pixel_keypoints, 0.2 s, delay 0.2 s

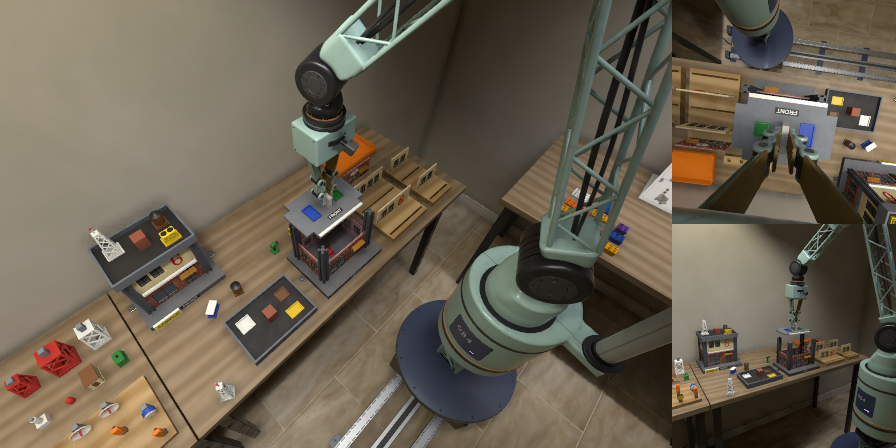R -32 -79 883, -3 59 81, -71 56 -43, 11. Base. Camera 930, 1 -60 -80

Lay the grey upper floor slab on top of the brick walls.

R495421525498465519493471524 B500500500
